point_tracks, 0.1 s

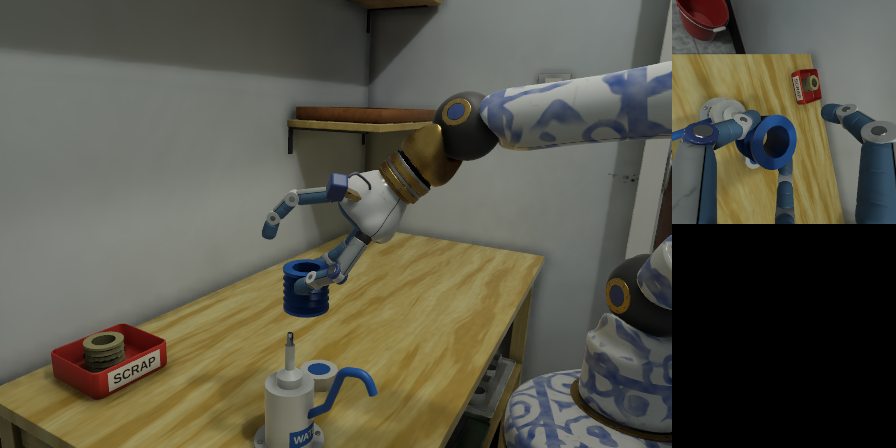R -43 47 612, -74 61 28, -19 -59 79, 70, tips 0 -37 148, 45 26 146, -33 21 147. Base. Camera 428, 3 -97 -24
0: (374.4, 200.6, 0.578)
1: (305.6, 286.6, 0.577)
2: (295.6, 239.2, 0.647)
3: (0.000, -0.037, 0.148)
4: (0.045, 0.026, 0.146)
5: (-0.033, 0.021, 0.147)
base: (0.000, 0.000, 0.000)

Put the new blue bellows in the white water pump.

0: (362.4, 207.4, 0.568)
1: (293.2, 293.6, 0.563)
2: (279.5, 252.6, 0.620)
3: (0.000, -0.021, 0.143)
4: (0.046, 0.027, 0.146)
5: (-0.019, 0.001, 0.141)
